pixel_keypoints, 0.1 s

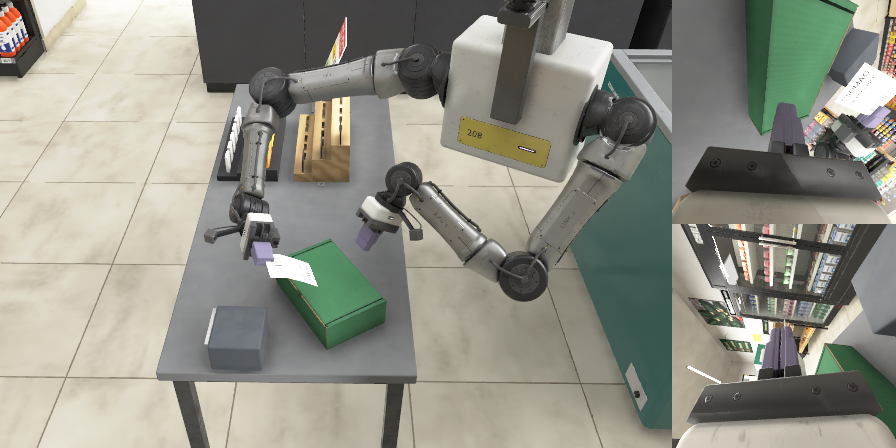R -154 73 1335, 28 59 -75, -28 80 53, 0. L 64 41 1434, -50 81 31, -70 -17 -69, 0. Base. Camera 1108, 0 -76 -65

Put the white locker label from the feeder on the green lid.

R432489510450531515448539511 L554461500523524498531526502 B500500500
